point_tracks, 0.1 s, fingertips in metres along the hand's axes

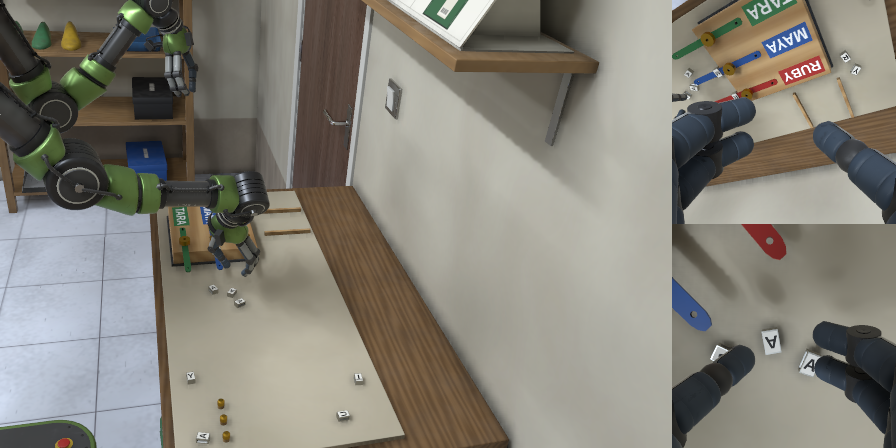R -231 95 1492, 6 76 65, 93 19 -31, 35, tips 0 -27 145, 12 26 147, -12 26 146. L -377 -344 1630, 14 93 34, 27 -37 89, 35, tips 0 27 145, 12 -25 147, -12 -26 146. Base. Camera 957, 10 -86 -51
0: (226.6, 224.9, 1.414)
1: (224.9, 261.6, 1.500)
2: (246.0, 266.5, 1.483)
3 thumb: (0.000, -0.027, 0.145)
4 index: (0.012, 0.026, 0.147)
5 middle: (-0.012, 0.026, 0.146)
10: (175.4, 38.3, 1.588)
11: (191.1, 85.1, 1.654)
12: (180.6, 89.0, 1.605)
13 thumb: (0.000, 0.027, 0.145)
14 index: (0.012, -0.025, 0.147)
15 middle: (-0.012, -0.026, 0.146)
base: (0.000, 0.000, 0.000)

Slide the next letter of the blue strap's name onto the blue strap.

0: (225.9, 227.0, 1.415)
1: (231.1, 264.2, 1.501)
2: (242.9, 274.9, 1.463)
10: (175.3, 38.2, 1.588)
11: (190.9, 85.0, 1.654)
12: (180.4, 89.0, 1.605)
13 thumb: (0.000, 0.026, 0.145)
14 index: (0.012, -0.026, 0.147)
15 middle: (-0.012, -0.026, 0.147)
base: (0.000, 0.000, 0.001)
